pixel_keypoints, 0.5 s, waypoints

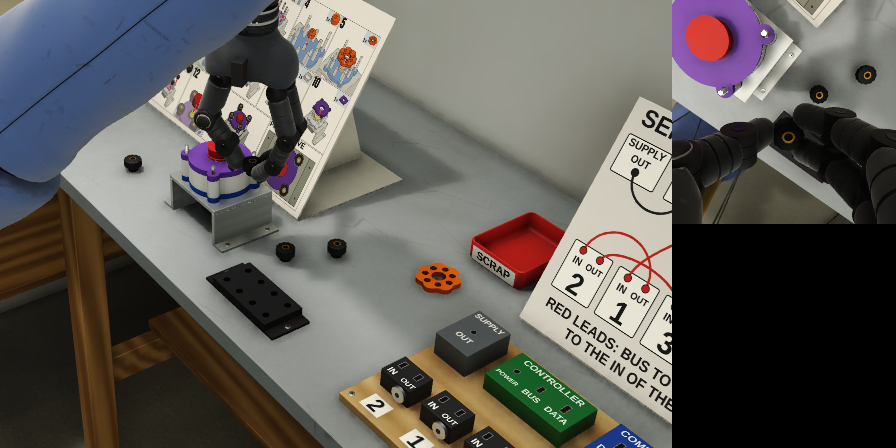R -106 -82 1328, -6 82 57, 96 21 -20, 13, tips 0 -18 176, 15 16 177, -15 18 178. Camera 832, 5 -82 -56

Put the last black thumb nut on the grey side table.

R478397501469515503479526499t500511496i500494498m500489496
